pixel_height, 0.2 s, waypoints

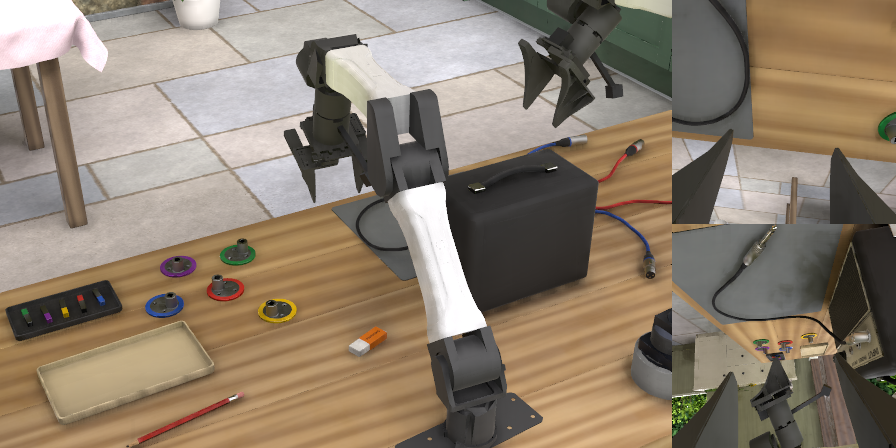R 334 736 1556, -66 66 -35, 49 4 -87, 75. L -19 808 1425, -8 95 30, -94 2 -33, 75. Camera 924, -1 52 85, 100 2 0

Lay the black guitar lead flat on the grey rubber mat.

done
